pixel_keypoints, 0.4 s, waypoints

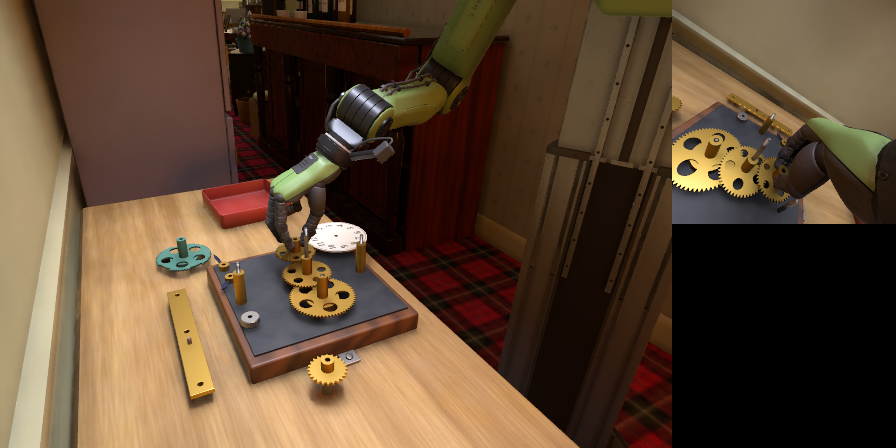R -63 25 712, -7 91 41, -94 8 -34, 6, tips 15 36 124, 24 57 125, 6 56 125, -11 43 56. Base. Camera 430, 1 -90 -44

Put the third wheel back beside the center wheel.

R462421506465528504453529507t501515495i498493497m500493497r500500500 B500500500
